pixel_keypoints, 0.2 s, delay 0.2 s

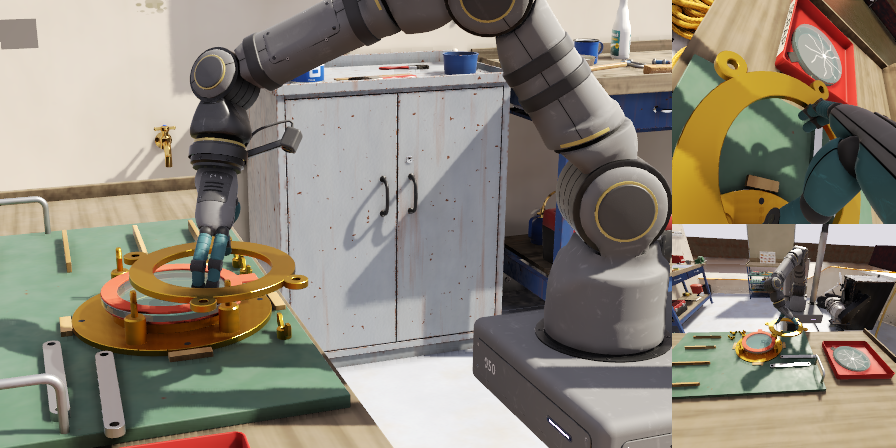R -126 54 1087, 2 88 47, -15 47 -87, 81, tips 2 -9 100, 18 109 90, 4 106 94. Base. Camera 476, -1 -96 -29

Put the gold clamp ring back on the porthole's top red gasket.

R347399571376507563340566571t513458461i505507495m495527473 B500500500
